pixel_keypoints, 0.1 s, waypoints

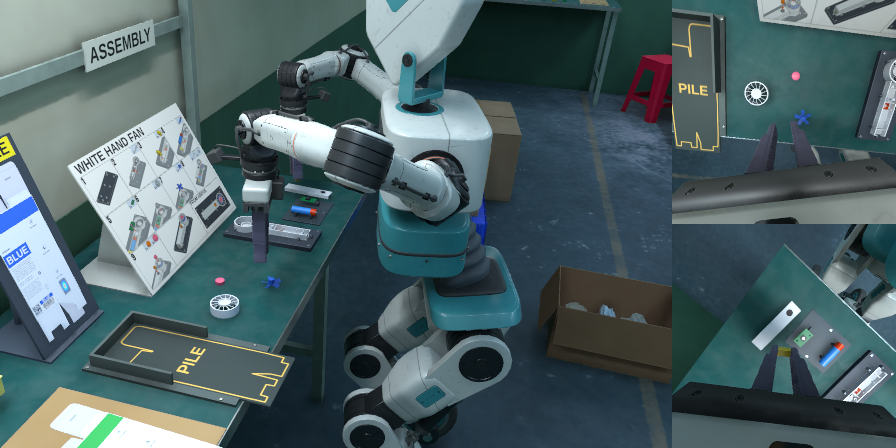R -104 -137 1691, 1 88 48, 28 46 -84, 23. L -147 55 1268, -4 88 47, 2 -47 88, 26. Base. Camera 755, 4 -88 -47

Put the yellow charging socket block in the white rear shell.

R459366475457427474467434483 L424458500426532500423549500 B500500500
